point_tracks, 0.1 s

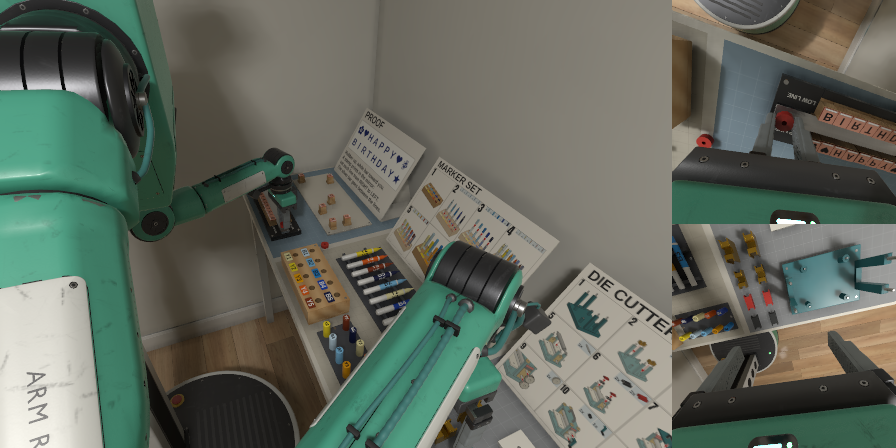R 132 228 493, -1 81 59, 34 56 -75, 110. L -163 -6 1186, 0 81 59, -52 -51 69, 22. Base. Camera 740, 1 -81 -59
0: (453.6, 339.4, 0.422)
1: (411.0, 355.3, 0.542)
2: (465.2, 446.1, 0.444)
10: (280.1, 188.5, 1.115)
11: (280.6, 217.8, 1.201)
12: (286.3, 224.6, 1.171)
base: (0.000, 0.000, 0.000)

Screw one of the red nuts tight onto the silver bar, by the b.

0: (453.5, 339.5, 0.422)
1: (411.1, 355.4, 0.542)
2: (465.3, 446.2, 0.444)
10: (280.2, 188.8, 1.116)
11: (282.1, 219.9, 1.194)
12: (284.8, 223.1, 1.180)
